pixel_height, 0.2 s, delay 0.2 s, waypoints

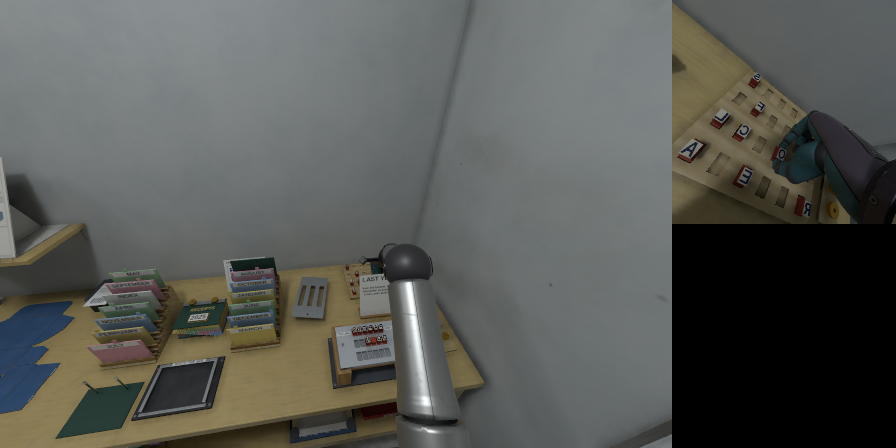R 177 751 721, 2 99 -10, -15 10 98, 7, tips 15 30 125, 15 62 126, 6 43 74, -10 40 66, -22 39 59. Base. Camera 784, 0 54 84, 100 0 0

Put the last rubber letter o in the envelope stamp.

R374277032500500500493t501513496i501487495m500500497r500500496l501500497 B500500500
